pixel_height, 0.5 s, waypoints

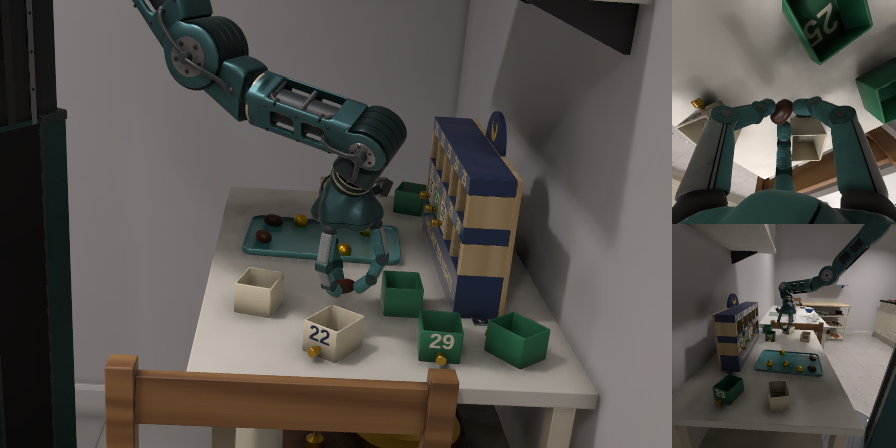R 49 522 1169, 4 100 2, 41 0 -91, 24, tips 0 -20 153, 18 10 152, -17 10 152. Base. Camera 583, 2 35 94, 100 -7 0

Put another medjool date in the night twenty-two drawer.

R338286078500579502485t500507498i495496497m506494498 B500500500
